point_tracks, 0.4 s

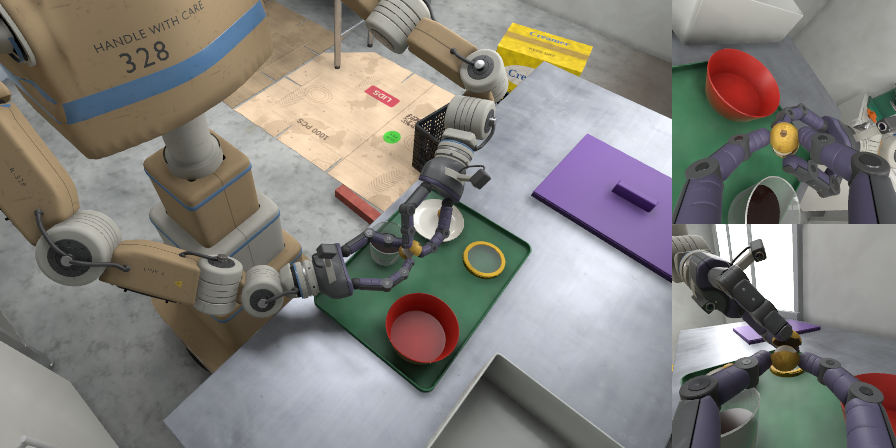R 108 49 740, 96 -25 10, 26 84 -48, 20, tips 0 -18 146, 0 19 147. L 131 34 730, -40 91 -11, -73 -39 -56, 21, tips 0 19 146, 0 -18 146. Base. Camera 734, 1 -57 -82
0: (330.5, 271.1, 0.729)
1: (396.5, 241.9, 0.750)
2: (404.6, 263.2, 0.731)
3: (0.000, -0.018, 0.146)
4: (0.000, 0.019, 0.147)
10: (443.0, 177.6, 0.743)
11: (407.1, 239.0, 0.719)
12: (422.9, 248.1, 0.742)
13: (0.000, 0.019, 0.146)
14: (0.000, -0.018, 0.146)
base: (0.000, 0.000, 0.000)

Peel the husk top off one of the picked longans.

0: (330.4, 271.4, 0.729)
1: (397.9, 246.1, 0.747)
2: (403.0, 259.4, 0.735)
3: (0.000, -0.011, 0.144)
4: (0.000, 0.009, 0.143)
10: (450.8, 172.1, 0.734)
11: (417.6, 235.8, 0.714)
12: (427.6, 241.8, 0.729)
13: (0.000, 0.012, 0.144)
14: (0.000, -0.009, 0.143)
